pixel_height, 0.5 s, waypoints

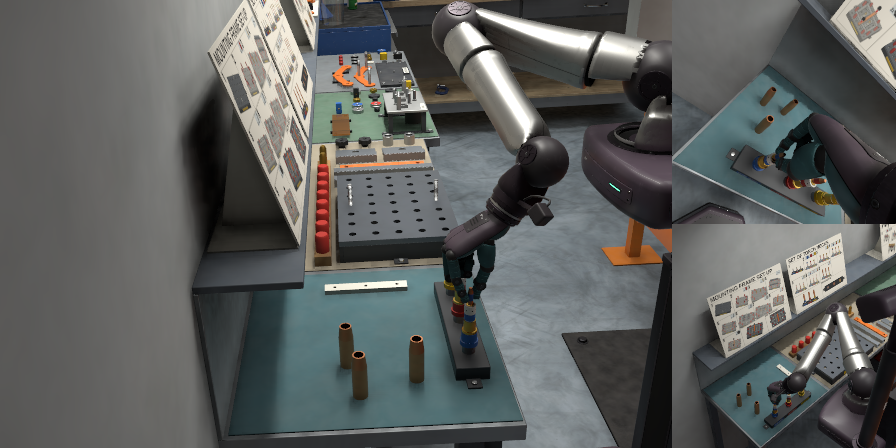R 179 615 964, 4 100 -3, -100 4 -1, 0, tips 11 38 125, 19 55 126, 6 45 69, -10 42 61, -22 41 56. Base. Camera 753, -3 45 89, 100 6 0

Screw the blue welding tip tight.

R469292138t507495500i497504500m500500500l500500499 B500500500
